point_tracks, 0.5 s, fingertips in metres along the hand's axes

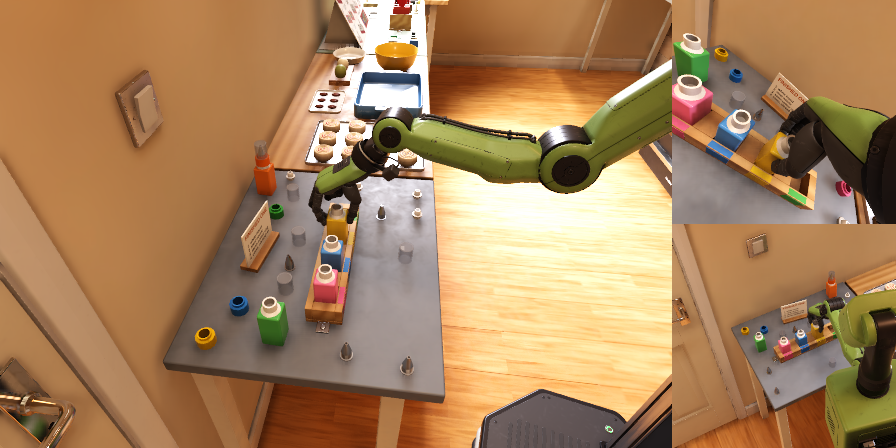R 0 -13 878, 2 76 65, -100 -5 9, 34, tips 14 20 124, 23 69 125, 6 68 125, -10 43 55. Base. Camera 657, -2 -76 -65
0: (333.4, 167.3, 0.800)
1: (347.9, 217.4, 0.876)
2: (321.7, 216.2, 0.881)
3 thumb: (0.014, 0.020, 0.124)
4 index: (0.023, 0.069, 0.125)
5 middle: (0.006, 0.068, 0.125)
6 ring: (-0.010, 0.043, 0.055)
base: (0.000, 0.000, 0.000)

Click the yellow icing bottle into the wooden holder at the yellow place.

0: (333.7, 172.7, 0.808)
1: (344.3, 221.7, 0.885)
2: (325.9, 220.9, 0.888)
3 thumb: (0.018, 0.054, 0.113)
4 index: (0.022, 0.052, 0.120)
5 middle: (0.005, 0.050, 0.118)
